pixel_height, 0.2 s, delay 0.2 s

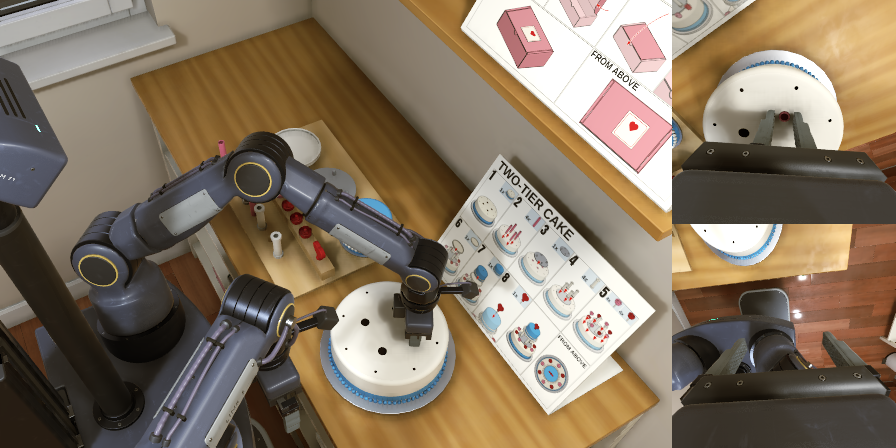R -100 906 414, 0 100 0, 47 0 -88, 110. L 137 1134 631, 1 100 -1, -6 -1 -100, 26. Base. Camera 1238, -1 78 62, 100 1 0

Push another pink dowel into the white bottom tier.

L399310136500492500504
